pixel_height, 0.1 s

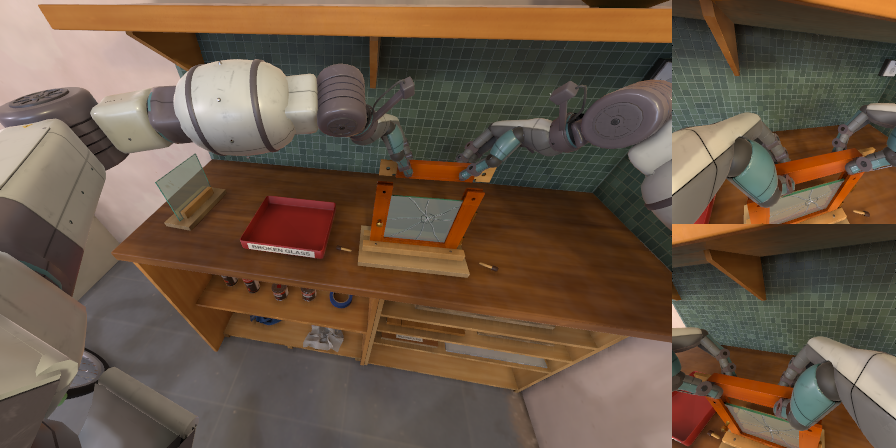R 300 300 503, -57 82 7, 13 0 99, 13, tips 22 42 153, 29 75 154, 6 75 154. L 167 301 522, 57 82 -8, -14 0 -99, 13, tips 22 -41 153, 30 -74 155, 6 -74 154. Base. Head 22 43. Camera 606, 0 69 73, 100 0 0

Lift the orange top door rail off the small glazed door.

R464168306500500500487t507548475i500469485m501484492 L405164308500500500497t500501500i500500500 B500500500
